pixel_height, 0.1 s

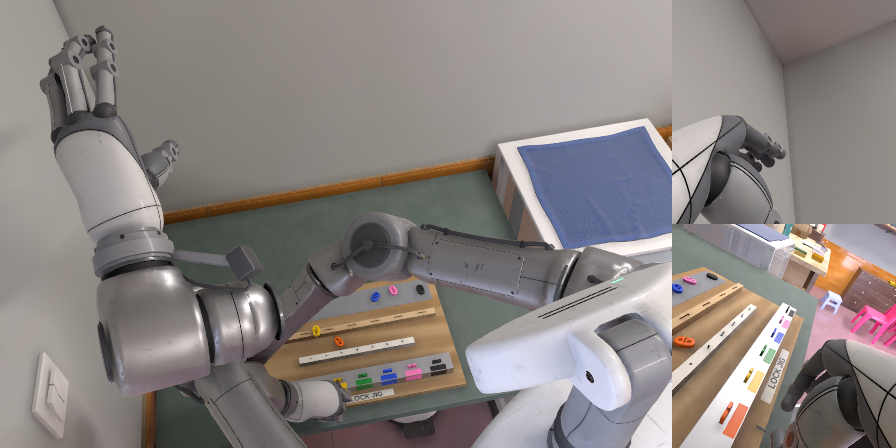R -115 1192 557, -2 98 17, 99 0 13, 9, tips 17 33 122, 18 69 123, 7 47 80, -11 43 72. L -215 383 492, -4 17 99, 37 92 -14, 104, tips 9 10 133, 25 -112 135, 6 -113 135, -11 -113 131. Base. Camera 1235, -6 76 65, 100 8 0

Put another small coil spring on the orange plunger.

R322406037500501500496t501503500i500496500m500500500r500500500 L137098852500500500500 B500500500
